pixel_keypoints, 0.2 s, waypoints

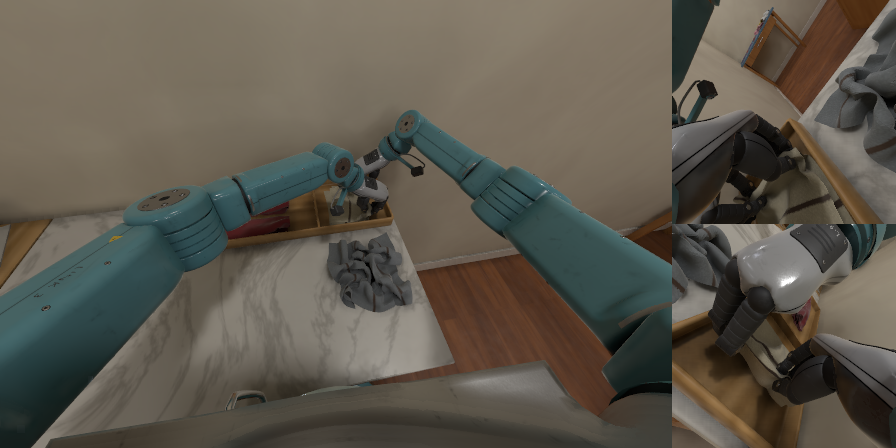R 76 -114 686, -4 42 91, -99 13 -10, 0, tips 17 45 122, 24 56 125, 4 52 123. L 90 -41 631, -4 42 91, -99 13 -10, 0, tips 15 -43 123, 23 -55 125, 5 -53 125. Base. Camera 1357, 0 -61 -79

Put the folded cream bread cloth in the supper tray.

R531407509528444508521446508t503528485i495478489m500493496 L540442510t504471485i496521489m500510495 B500500500
